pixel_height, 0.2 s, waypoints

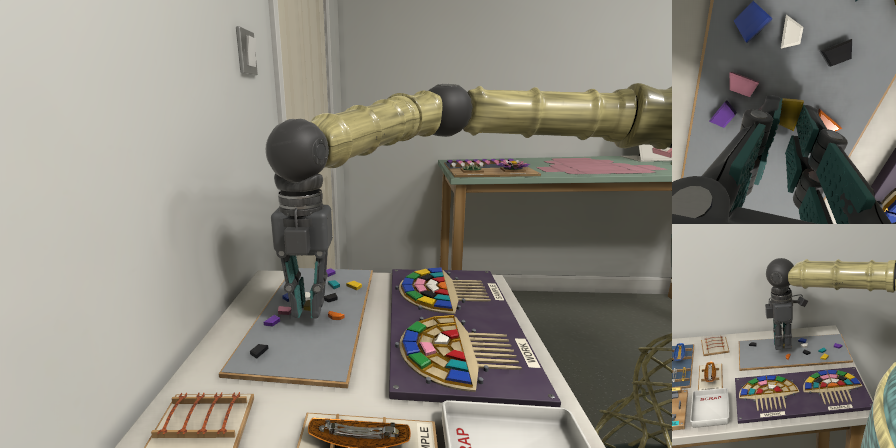R -56 294 571, 0 100 0, 99 0 -13, 17. Camera 338, -1 29 96, 100 4 0

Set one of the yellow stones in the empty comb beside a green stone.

R346294055500423499497
